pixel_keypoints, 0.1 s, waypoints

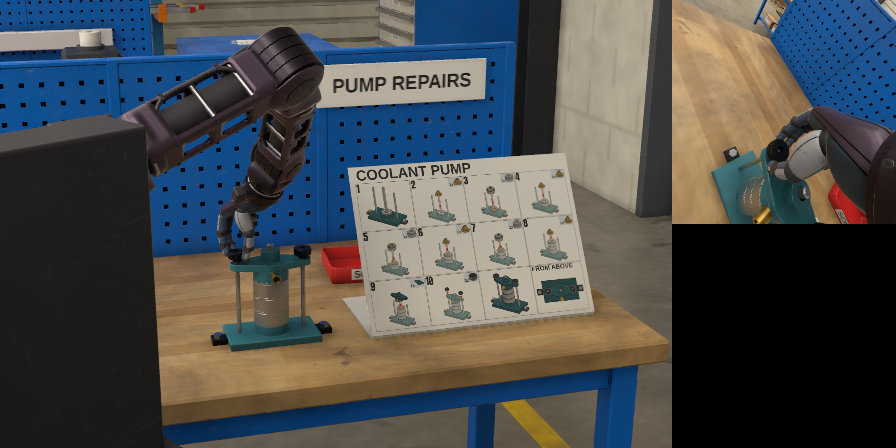R -162 46 1720, 1 95 30, -69 -21 69, 27, tips 13 20 104, 19 60 105, 5 59 105, -8 36 47, -18 35 42. Base. Camera 712, 0 -96 -30

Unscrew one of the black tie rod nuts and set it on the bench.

R400436500401548495403532504t501497500i500502500m500502500r500500501l501498502 B500500500
